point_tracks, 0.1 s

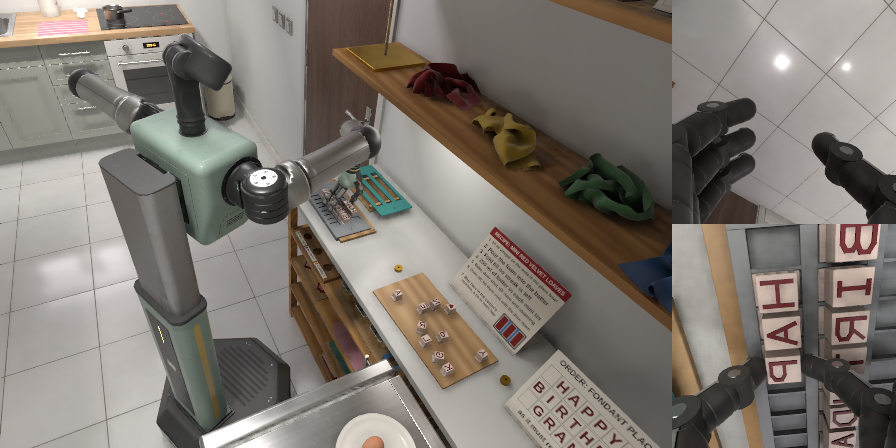R 44 -86 1681, -10 78 62, -89 20 -40, 20, tips 0 -20 144, 23 84 143, 0 17 146, -23 87 141. L -796 -222 1869, -7 76 65, -87 -36 33, 40, tips 0 29 145, 23 -28 147, 0 -28 147, -23 -28 147. Base. Camera 1104, 6 -75 -66
0: (350.0, 174.9, 1.606)
1: (350.7, 200.1, 1.689)
2: (341.7, 201.9, 1.673)
3: (0.000, -0.020, 0.144)
4: (0.023, 0.084, 0.143)
5: (0.000, 0.017, 0.146)
6: (-0.023, 0.087, 0.141)
10: (145.4, 147.8, 1.791)
11: (146.3, 169.7, 1.879)
12: (156.5, 174.2, 1.859)
13: (0.000, 0.029, 0.145)
14: (0.023, -0.028, 0.147)
15: (0.000, -0.028, 0.147)
16: (-0.023, -0.028, 0.147)
base: (0.000, 0.000, 0.000)

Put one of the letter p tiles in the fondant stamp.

0: (350.1, 175.8, 1.603)
1: (350.9, 200.4, 1.688)
2: (341.7, 202.4, 1.672)
3: (0.000, -0.021, 0.144)
4: (0.023, 0.081, 0.145)
5: (0.000, 0.018, 0.146)
6: (-0.023, 0.088, 0.141)
10: (145.4, 147.8, 1.790)
11: (146.3, 169.6, 1.878)
12: (156.4, 174.1, 1.858)
14: (0.023, -0.027, 0.147)
15: (0.000, -0.027, 0.147)
16: (-0.023, -0.027, 0.147)
